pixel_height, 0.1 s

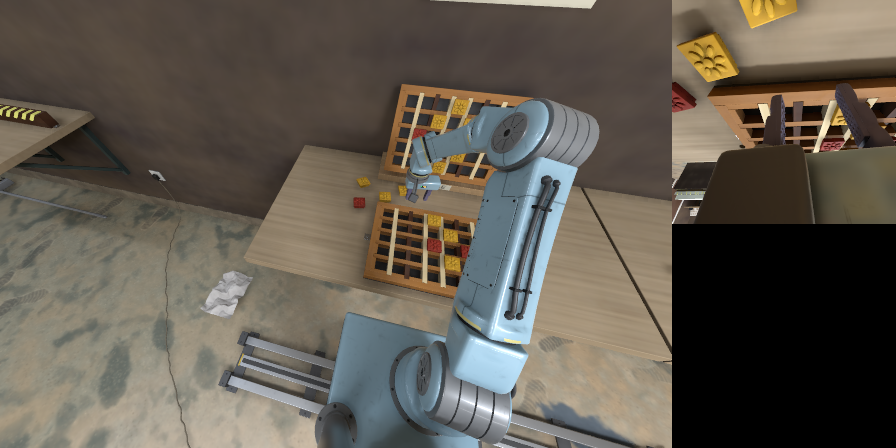R 262 589 550, 0 100 0, 100 0 -9, 51. Base. Camera 656, 0 81 59, 100 0 0

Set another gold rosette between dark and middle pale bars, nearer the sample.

R404188058500495499500 B500500500
